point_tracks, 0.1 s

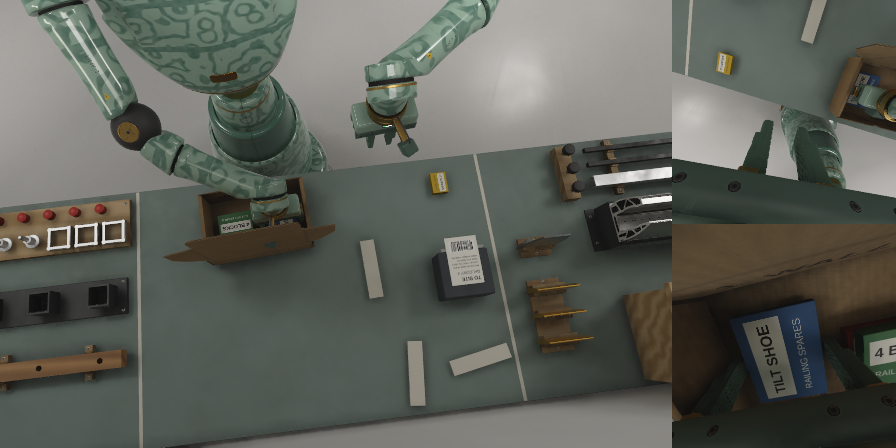R -140 -10 1181, 1 25 97, -98 18 -3, 88. L 85 -167 917, 0 25 97, -98 20 -5, 26. Base. Camera 1160, 0 -25 -97
0: (273.6, 205.9, 1.065)
1: (301.1, 215.4, 1.183)
2: (259.1, 223.0, 1.180)
10: (384.1, 108.7, 0.800)
11: (366.7, 140.6, 0.915)
12: (389.2, 136.3, 0.918)
base: (0.000, 0.000, 0.000)

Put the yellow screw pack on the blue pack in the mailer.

0: (272.9, 204.6, 1.054)
1: (301.9, 214.2, 1.172)
2: (257.2, 222.2, 1.168)
10: (387.8, 110.4, 0.808)
11: (370.1, 141.7, 0.923)
12: (392.5, 137.5, 0.925)
